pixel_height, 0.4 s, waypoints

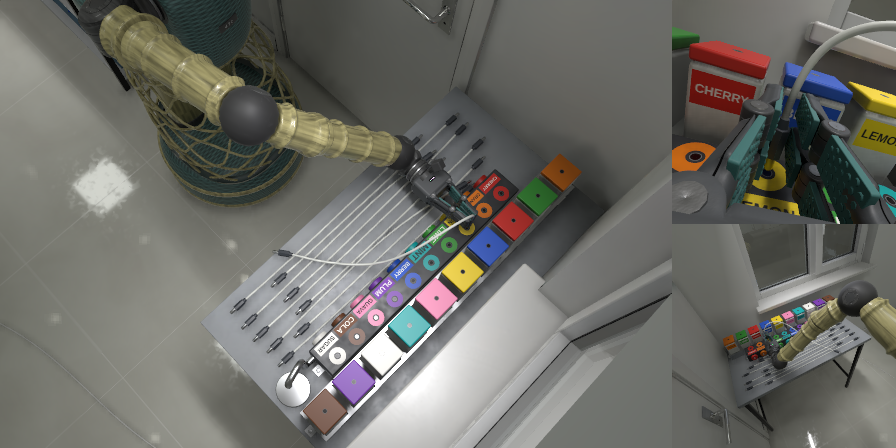R 277 1508 520, 69 1 -72, -72 0 -69, 14. Base. Camera 1630, -2 95 32, 100 2 0

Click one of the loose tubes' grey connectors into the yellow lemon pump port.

R464218102500500500486 B499500500
